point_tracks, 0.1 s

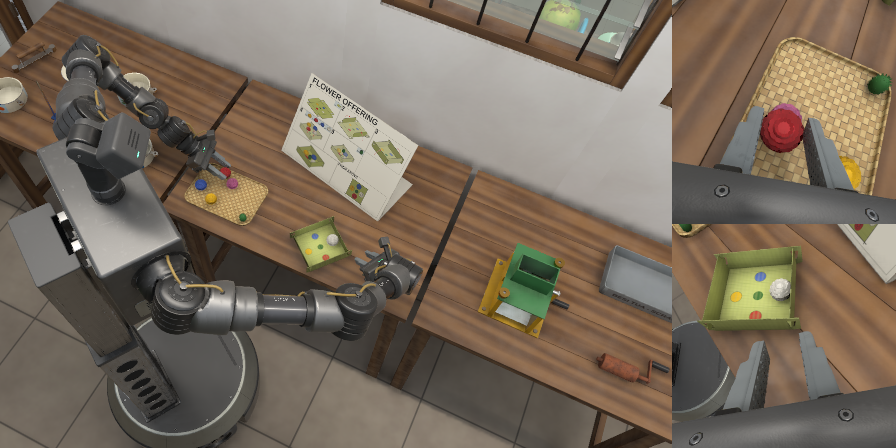R 82 100 1844, -48 -20 85, 80 -51 33, 28. L -360 -172 2023, 63 51 59, -23 84 -48, 36. Base. Camera 1768, 5 -49 -87
0: (385.4, 267.8, 1.742)
1: (356.4, 261.4, 1.836)
2: (369.2, 252.7, 1.852)
10: (194.8, 147.9, 1.952)
11: (220.2, 176.6, 2.009)
12: (225.8, 162.6, 2.037)
base: (0.000, 0.000, 0.000)

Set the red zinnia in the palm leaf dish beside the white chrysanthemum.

0: (385.6, 267.8, 1.742)
1: (356.6, 261.4, 1.837)
2: (369.5, 252.7, 1.853)
10: (210.2, 155.5, 1.940)
11: (233.6, 186.0, 1.993)
12: (240.5, 172.5, 2.020)
